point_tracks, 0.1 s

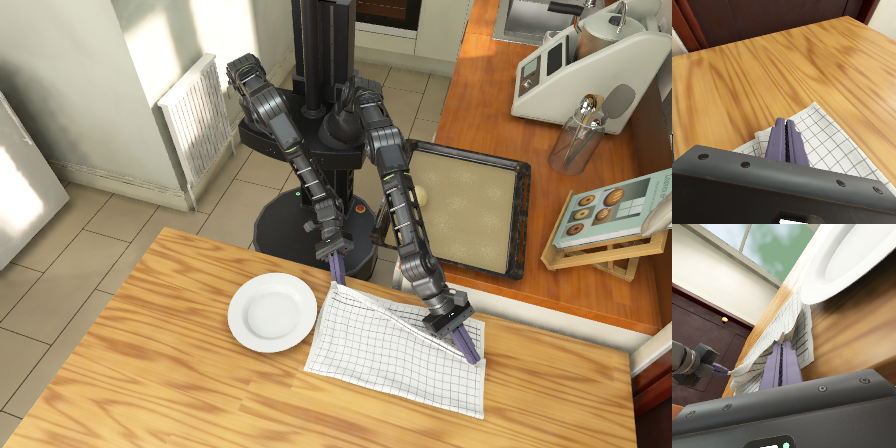R 11 168 1271, 14 86 -49, -72 43 55, 2. L 326 318 1089, 52 85 13, -81 53 -25, 2. Camera 1112, 0 -64 -77
0: (333.2, 245.2, 1.330)
1: (341.7, 281.9, 1.265)
2: (336.2, 284.6, 1.277)
10: (447.1, 315.0, 1.073)
11: (468.1, 358.9, 1.086)
12: (474.8, 353.4, 1.092)

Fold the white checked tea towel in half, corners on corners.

0: (333.2, 245.2, 1.330)
1: (341.5, 282.0, 1.266)
2: (336.3, 284.5, 1.277)
10: (444.8, 321.7, 1.083)
11: (462.2, 367.8, 1.091)
12: (470.8, 362.7, 1.094)
